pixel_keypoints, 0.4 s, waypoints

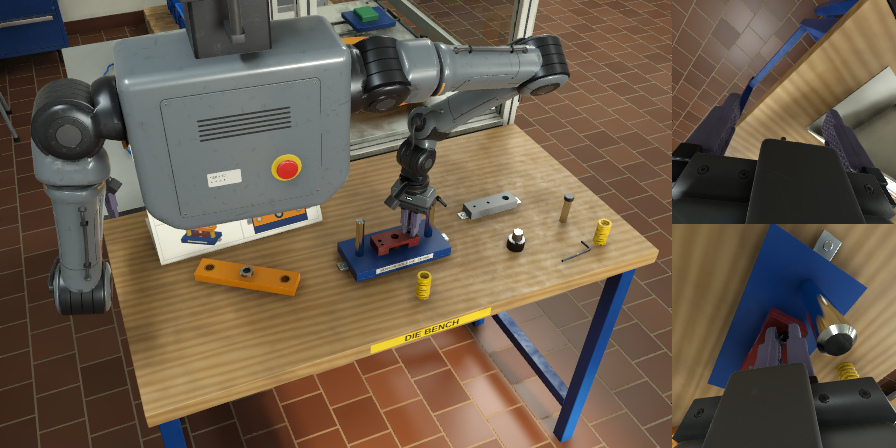R 179 9 1662, 0 77 64, 88 30 -36, 12. L -551 -1 1578, 1 77 64, 56 -53 63, 94. Base. Camera 1144, 0 -77 -64

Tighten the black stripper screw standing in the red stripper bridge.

R576444500563499501582508498 L247435500 B500500500
